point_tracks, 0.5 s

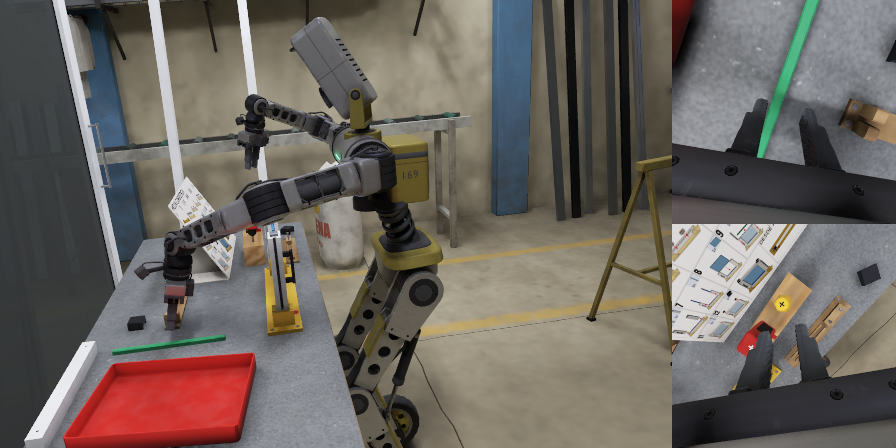R -291 -204 1927, -14 90 40, 53 -27 80, 24. L -415 245 1408, -18 95 24, -25 -28 93, 34. Base. Camera 1436, -8 -95 -31
0: (253.3, 130.0, 1.879)
1: (246.1, 165.1, 1.910)
2: (254.4, 162.6, 1.945)
10: (175.2, 276.0, 1.379)
11: (169.9, 315.8, 1.433)
12: (169.4, 325.3, 1.383)
base: (0.000, 0.000, 0.000)

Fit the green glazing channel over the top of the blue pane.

0: (253.2, 130.0, 1.879)
1: (246.1, 165.0, 1.910)
2: (254.4, 162.6, 1.945)
10: (172.5, 281.1, 1.370)
11: (169.1, 320.1, 1.428)
12: (165.9, 330.2, 1.377)
